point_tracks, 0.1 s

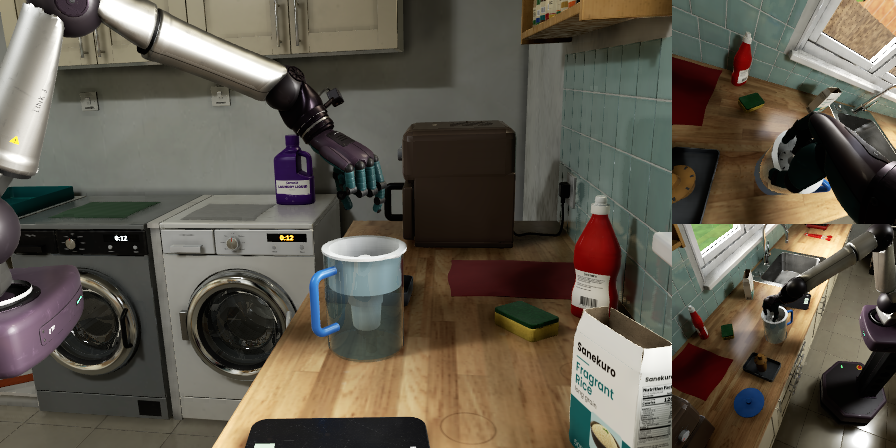R 45 -35 1001, 16 92 35, 80 9 -59, 28, tips 15 17 124, 15 76 126, 6 43 74, -10 40 66, -21 39 60. Base. Camera 438, -4 -97 -24
0: (351.0, 134.5, 0.959)
1: (349.8, 201.5, 1.015)
2: (372.7, 203.4, 0.987)
3: (0.015, 0.017, 0.124)
4: (0.015, 0.076, 0.126)
5: (0.006, 0.043, 0.074)
6: (-0.010, 0.040, 0.066)
7: (-0.021, 0.039, 0.060)
base: (0.000, 0.000, 0.000)

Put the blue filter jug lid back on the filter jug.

0: (346.4, 140.0, 1.026)
1: (349.5, 200.0, 1.090)
2: (370.4, 201.8, 1.062)
4: (0.015, 0.076, 0.125)
